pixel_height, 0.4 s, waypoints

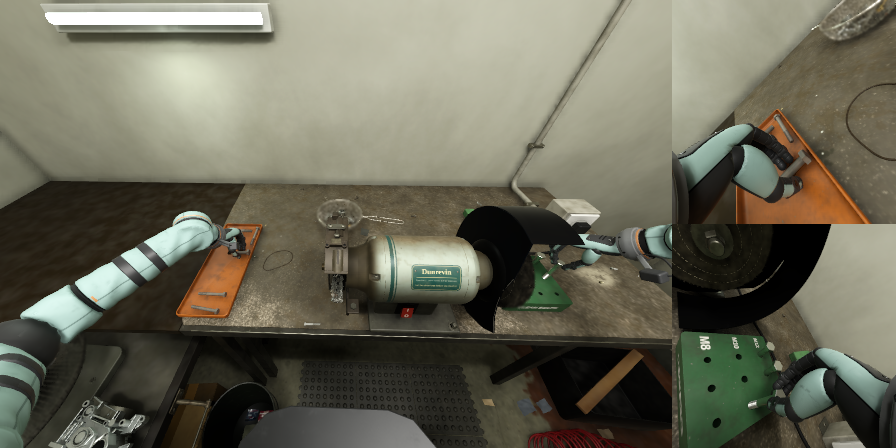R 553 446 337, 2 100 3, -49 -2 87, 9, tips 13 28 104, 18 49 105, 4 52 105. L -298 535 448, 6 100 -4, -2 -4 -100, 19, tips 13 -24 104, 18 -55 105, 4 -55 105. Base. Head 2 40. Camera 551, 0 68 73, 100 0 0

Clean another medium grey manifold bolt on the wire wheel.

R560262105500500500491t500509497i500497499m500494497 L239251015500500500501t500500500i500500500m500500500 B500500500
